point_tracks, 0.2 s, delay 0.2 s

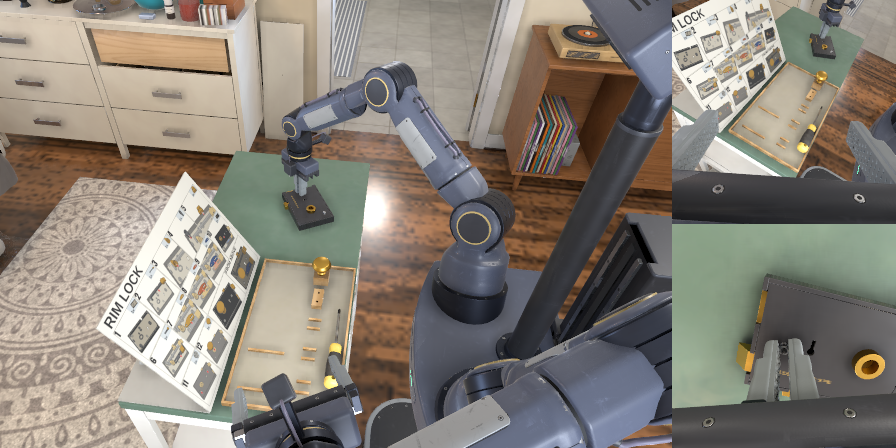R -102 -99 1412, -3 72 69, 66 53 -53, 7. L -58 196 598, -23 -22 95, 94 -29 17, 110. Base. Camera 948, 3 -72 -69
0: (298.8, 154.8, 1.329)
1: (296.8, 186.4, 1.419)
2: (302.7, 191.1, 1.405)
10: (305.2, 446.5, 0.485)
11: (337.8, 364.7, 0.609)
12: (236.2, 400.7, 0.587)
base: (0.000, 0.000, 0.000)

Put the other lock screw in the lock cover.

0: (298.8, 155.5, 1.330)
1: (297.6, 187.6, 1.418)
2: (302.0, 191.1, 1.408)
10: (305.4, 446.5, 0.485)
11: (337.9, 364.7, 0.609)
12: (236.2, 400.7, 0.587)
